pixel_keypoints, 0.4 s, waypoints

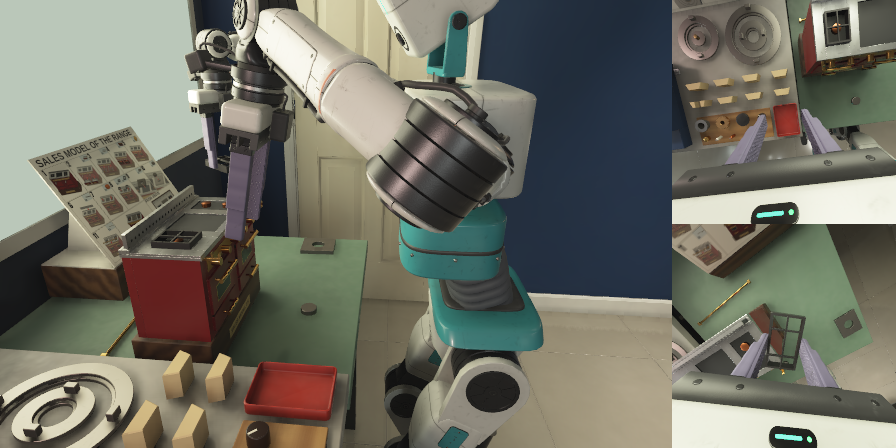R -264 -153 1060, 1 92 38, 73 -27 63, 56. L -128 -6 614, -19 90 40, 11 -38 92, 63. Base. Camera 592, -1 -92 -38

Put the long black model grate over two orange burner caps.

R373335420372423416386412431 L417366500416476500398509500 B500500500
